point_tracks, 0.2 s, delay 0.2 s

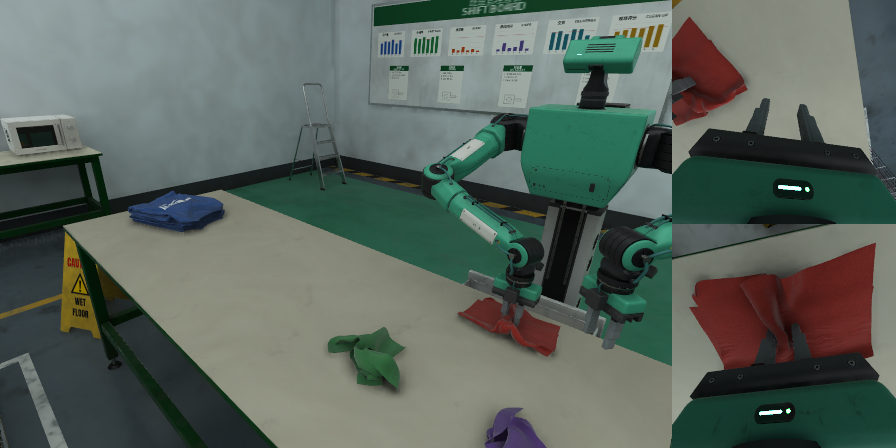R 487 266 1074, 0 93 38, 73 26 -63, 23. L 567 240 829, 0 92 38, 16 38 -91, 42. Base. Camera 1459, 0 -93 -37
0: (517.2, 281.1, 1.028)
1: (501.7, 315.2, 1.087)
2: (517.2, 321.6, 1.060)
10: (613.4, 286.4, 0.784)
11: (609.5, 343.8, 0.801)
12: (587.0, 325.4, 0.858)
base: (0.000, 0.000, 0.000)

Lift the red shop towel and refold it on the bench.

0: (517.8, 280.6, 1.026)
1: (503.7, 315.4, 1.083)
2: (516.2, 320.6, 1.061)
10: (613.3, 286.5, 0.784)
11: (609.4, 343.9, 0.801)
12: (586.9, 325.5, 0.857)
